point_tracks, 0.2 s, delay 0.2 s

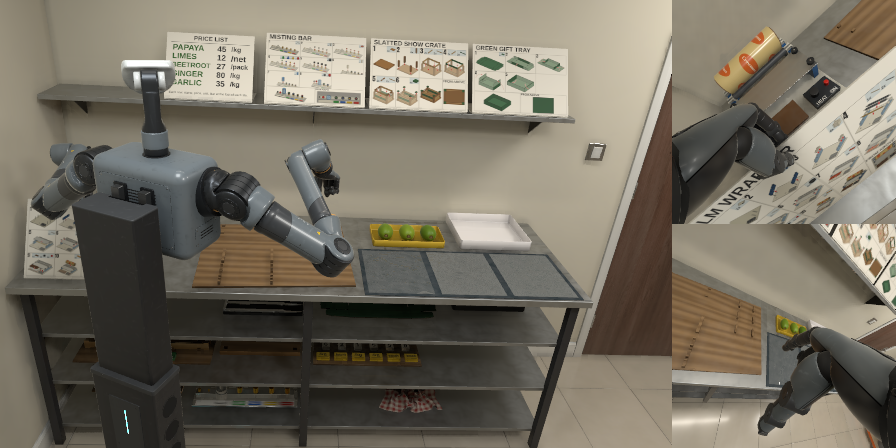R -42 -79 1774, -6 90 43, 40 -38 84, 71, tips 17 -13 122, 29 106 123, 6 44 75, -13 40 67. L -964 -72 2053, -1 99 11, -6 11 -99, 0, tips 17 -38 123, 24 -52 123, 6 -50 124, -13 -49 120. Base. Camera 1131, 6 -90 -43
0: (324.2, 164.8, 1.723)
1: (316.6, 203.8, 1.736)
2: (328.0, 194.5, 1.813)
3: (0.017, -0.013, 0.122)
4: (0.029, 0.106, 0.123)
5: (0.006, 0.044, 0.075)
6: (-0.013, 0.040, 0.067)
10: (82.5, 172.8, 2.041)
11: (82.5, 204.3, 2.043)
12: (85.2, 204.0, 2.063)
13: (0.017, -0.038, 0.123)
14: (0.024, -0.052, 0.123)
15: (0.006, -0.050, 0.124)
16: (-0.013, -0.049, 0.120)
base: (0.000, 0.000, 0.000)

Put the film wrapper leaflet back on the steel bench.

0: (324.3, 164.8, 1.722)
1: (316.6, 203.8, 1.736)
2: (328.1, 194.6, 1.812)
3: (0.017, -0.012, 0.122)
4: (0.029, 0.105, 0.123)
6: (-0.013, 0.041, 0.067)
10: (82.8, 172.6, 2.043)
11: (82.8, 204.1, 2.046)
12: (85.5, 203.8, 2.066)
13: (0.020, -0.067, 0.109)
14: (0.023, -0.036, 0.115)
15: (0.006, -0.039, 0.117)
16: (-0.013, -0.048, 0.120)
